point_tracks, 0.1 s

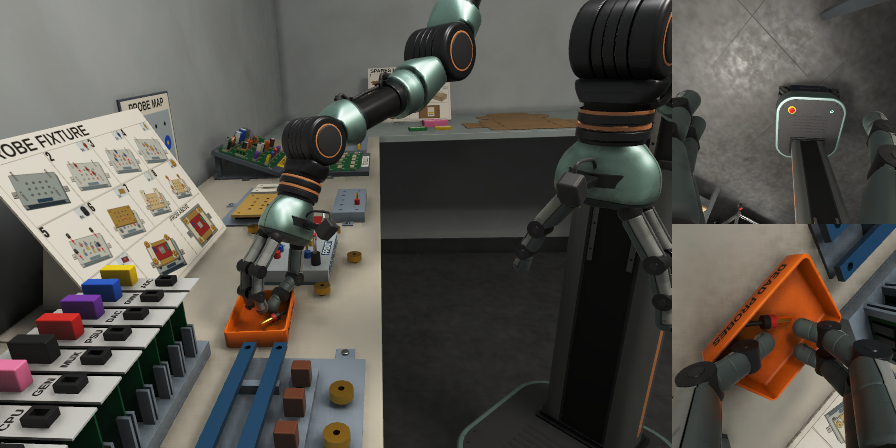R -97 106 636, -28 96 -8, -55 -23 -80, 14, tips 0 -16 146, 12 15 146, -12 15 147. L 260 61 475, 5 94 35, -61 -25 75, 126, tips 0 75 145, 12 -74 147, -12 -74 147. Base. Camera 348, -5 -94 -35
0: (289.5, 217.0, 0.646)
1: (272.7, 301.3, 0.650)
2: (256.0, 298.9, 0.622)
3: (0.000, -0.016, 0.146)
4: (0.012, 0.015, 0.146)
5: (-0.012, 0.015, 0.147)
10: (605.5, 167.8, 0.433)
11: (522.6, 260.0, 0.530)
12: (669.6, 309.3, 0.420)
13: (0.000, 0.075, 0.145)
14: (0.012, -0.074, 0.147)
15: (-0.012, -0.074, 0.147)
base: (0.000, 0.000, 0.000)

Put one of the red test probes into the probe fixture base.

0: (289.5, 217.1, 0.646)
1: (273.0, 301.5, 0.650)
2: (255.8, 299.0, 0.622)
3: (0.000, -0.017, 0.145)
4: (0.012, 0.019, 0.146)
5: (-0.012, 0.015, 0.146)
10: (605.6, 168.0, 0.433)
11: (522.6, 260.2, 0.530)
12: (669.8, 309.4, 0.420)
